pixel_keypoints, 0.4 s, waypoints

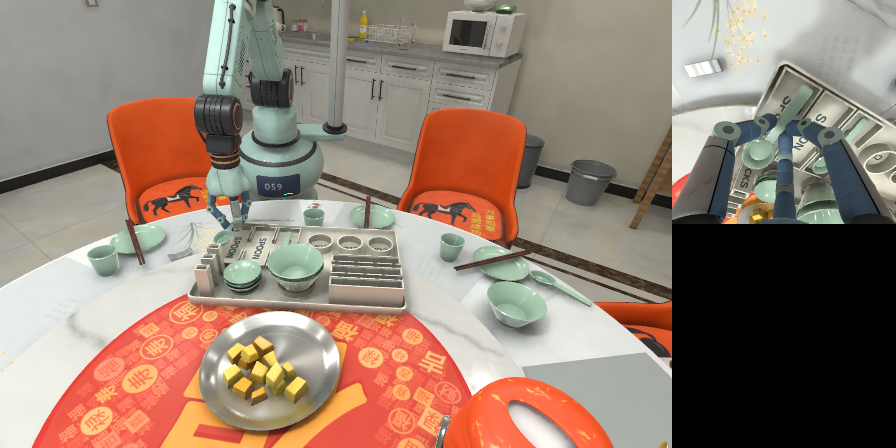R -234 0 866, -3 84 54, 100 7 -5, 9, tips 0 -18 147, 5 7 146, -8 7 144. Base. Camera 569, 2 -84 -54

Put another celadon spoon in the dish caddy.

R393430498395500497403501498t500510495i494491495m505495497 B500500500
